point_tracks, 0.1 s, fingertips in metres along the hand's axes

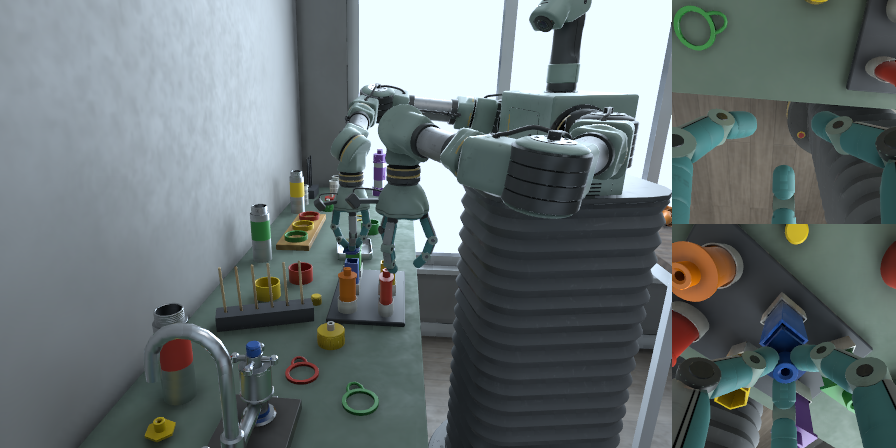R 39 48 1152, 2 95 31, -4 -31 95, 12, tips 0 -13 146, 13 7 146, -13 7 146. L 121 68 872, 1 95 31, -45 -27 85, 46, tips 0 31 146, 27 -16 146, -27 -16 146. Base. Camera 546, -2 -95 -31
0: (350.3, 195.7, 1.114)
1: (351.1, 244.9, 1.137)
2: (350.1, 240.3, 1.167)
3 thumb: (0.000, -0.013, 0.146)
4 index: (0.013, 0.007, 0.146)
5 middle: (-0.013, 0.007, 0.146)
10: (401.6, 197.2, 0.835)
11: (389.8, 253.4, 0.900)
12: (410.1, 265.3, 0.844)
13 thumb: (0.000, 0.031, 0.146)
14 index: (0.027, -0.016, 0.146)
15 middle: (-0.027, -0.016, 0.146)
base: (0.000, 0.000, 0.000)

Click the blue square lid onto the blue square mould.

0: (351.1, 199.8, 1.114)
1: (351.3, 248.1, 1.142)
2: (350.5, 245.2, 1.161)
3 thumb: (0.000, -0.007, 0.143)
4 index: (0.004, 0.002, 0.141)
5 middle: (-0.004, 0.003, 0.142)
10: (401.6, 196.9, 0.836)
11: (389.9, 253.2, 0.901)
12: (410.0, 264.9, 0.844)
